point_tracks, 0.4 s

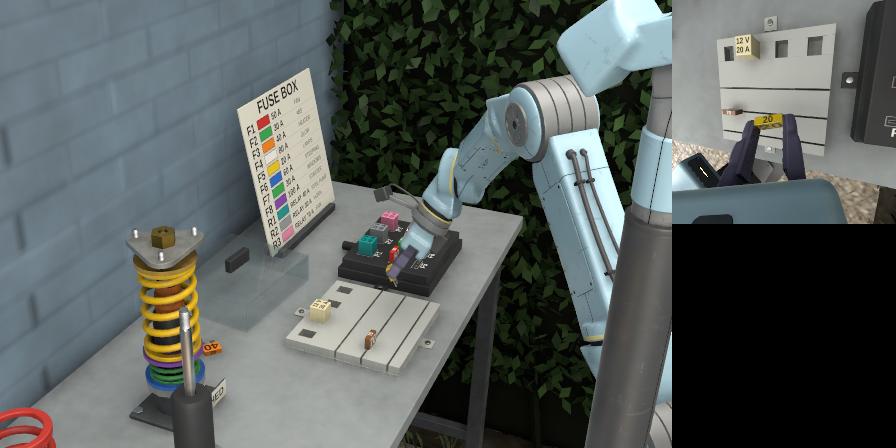R 103 71 1476, -54 78 32, 19 -26 95, 27. Base. Camera 819, 1 -90 -44
0: (436.4, 209.3, 1.438)
1: (393.9, 268.6, 1.454)
2: (397.3, 260.2, 1.499)
base: (0.000, 0.000, 0.000)

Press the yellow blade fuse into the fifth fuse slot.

0: (474.7, 211.9, 1.501)
1: (416.8, 242.6, 1.549)
2: (419.6, 238.3, 1.567)
